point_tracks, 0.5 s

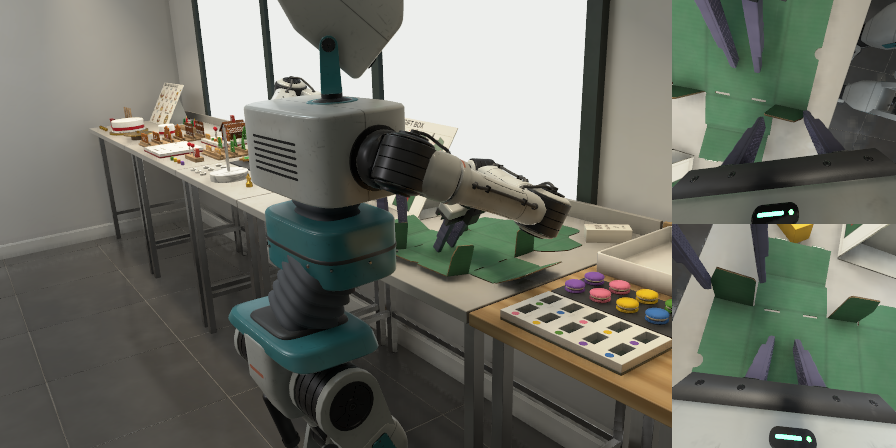R 285 52 1642, -19 67 72, 84 -26 47, 35. L 155 10 1655, 12 95 28, -61 29 -74, 71. Base. Camera 582, -6 -95 -30
0: (459.5, 211.6, 1.556)
1: (435.9, 245.8, 1.629)
2: (452.0, 239.9, 1.655)
10: (389.3, 182.5, 1.622)
11: (384.2, 232.0, 1.622)
12: (403.0, 221.7, 1.689)
base: (0.000, 0.000, 0.000)

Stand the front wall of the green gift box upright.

0: (458.2, 216.3, 1.559)
1: (434.7, 250.8, 1.631)
2: (451.1, 244.9, 1.657)
10: (396.5, 171.2, 1.656)
11: (398.4, 219.4, 1.638)
12: (411.9, 211.2, 1.713)
